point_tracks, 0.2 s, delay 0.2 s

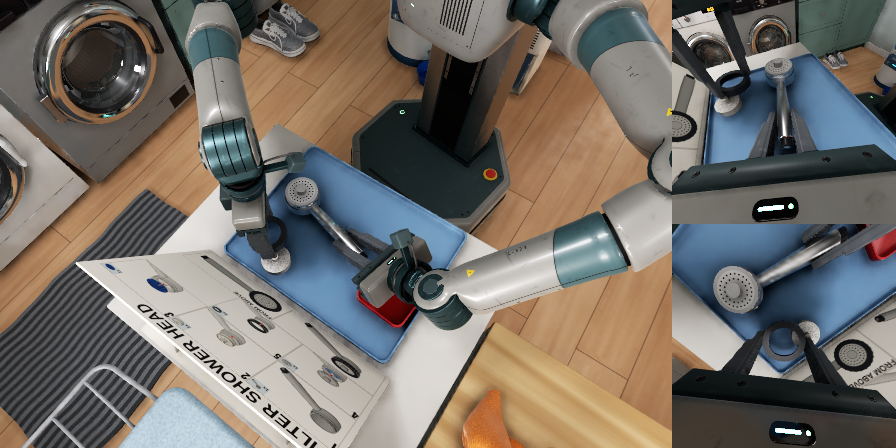R -131 18 842, 6 47 88, 11 87 -47, 75. L 21 33 847, -51 -29 81, 75 -61 26, 26. Base. Camera 806, -4 -43 -90
0: (251.7, 199.7, 0.736)
1: (264.8, 210.8, 0.864)
2: (266.5, 255.1, 0.819)
10: (384.2, 263.2, 0.750)
11: (355.2, 232.7, 0.852)
12: (337.2, 247.7, 0.841)
base: (0.000, 0.000, 0.000)

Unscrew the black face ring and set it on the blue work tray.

0: (254.3, 208.8, 0.757)
1: (266.5, 217.9, 0.884)
2: (268.3, 257.4, 0.847)
10: (383.5, 264.7, 0.750)
11: (349.6, 237.8, 0.849)
12: (341.7, 244.4, 0.844)
